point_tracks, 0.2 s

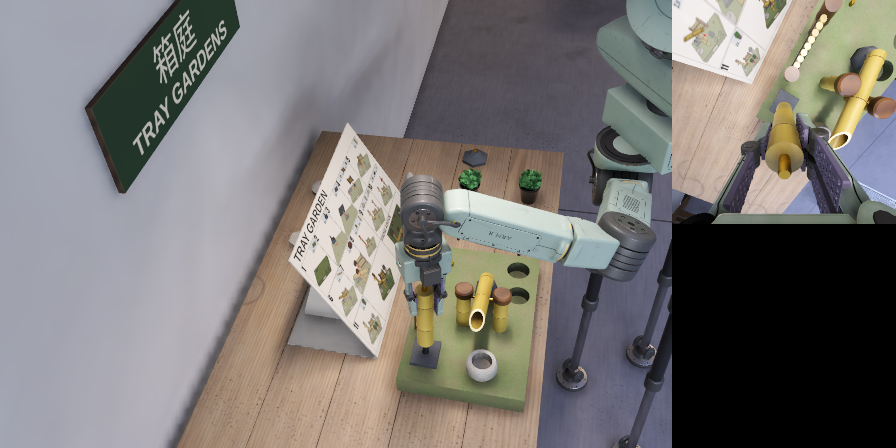R 159 142 1333, 10 71 70, 96 -24 11, 30. Base. Camera 2091, -10 -71 -69
0: (422.3, 256.7, 1.250)
1: (410.3, 305.4, 1.330)
2: (436.6, 298.3, 1.336)
base: (0.000, 0.000, 0.000)

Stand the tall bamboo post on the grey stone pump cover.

0: (422.2, 257.8, 1.253)
1: (418.0, 304.4, 1.335)
2: (428.5, 301.5, 1.338)
